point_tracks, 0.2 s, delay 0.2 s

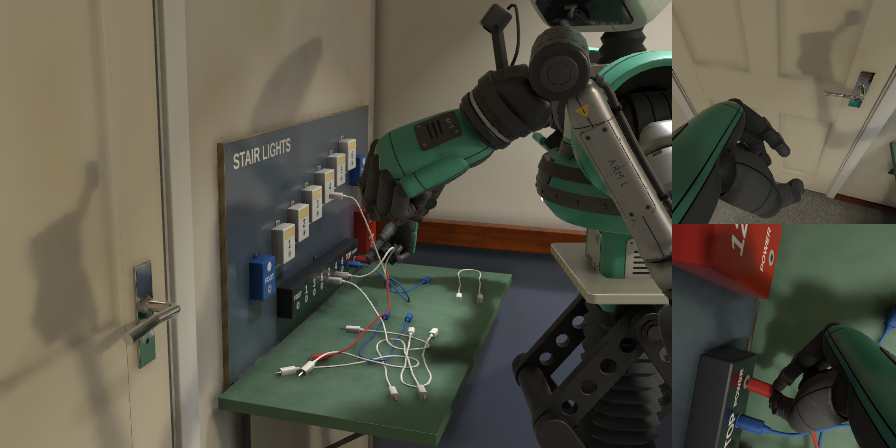R 84 81 1887, -74 64 -21, 24 54 81, 0, tips 14 36 124, 16 54 126, 6 44 69, -10 40 61, -21 40 55. L 61 -15 808, -12 66 74, 98 -5 20, 14, tips 15 -26 124, 15 -67 125, 6 -43 74, -10 -41 66, -21 -39 60. Base. Camera 1389, 1 -97 -23
0: (406.7, 224.7, 1.913)
1: (369.4, 255.0, 1.879)
2: (371.1, 259.3, 1.896)
3: (0.014, 0.036, 0.124)
4: (0.016, 0.054, 0.126)
5: (0.006, 0.044, 0.069)
6: (-0.010, 0.040, 0.061)
7: (-0.021, 0.040, 0.055)
10: (418.7, 118.8, 0.719)
11: (411.6, 207.4, 0.812)
12: (379.0, 208.8, 0.805)
13: (0.015, -0.026, 0.124)
14: (0.015, -0.067, 0.125)
15: (0.006, -0.043, 0.074)
16: (-0.010, -0.041, 0.066)
17: (-0.021, -0.039, 0.060)
base: (0.000, 0.000, 0.000)

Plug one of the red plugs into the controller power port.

0: (401.2, 224.2, 1.915)
1: (363.4, 253.8, 1.881)
2: (365.0, 258.1, 1.898)
3: (0.015, 0.043, 0.122)
4: (0.018, 0.044, 0.123)
6: (-0.010, 0.041, 0.061)
7: (-0.020, 0.040, 0.055)
10: (415.2, 119.5, 0.720)
11: (408.8, 208.0, 0.812)
12: (376.1, 209.6, 0.805)
13: (0.014, -0.027, 0.124)
14: (0.015, -0.068, 0.125)
17: (-0.021, -0.039, 0.059)
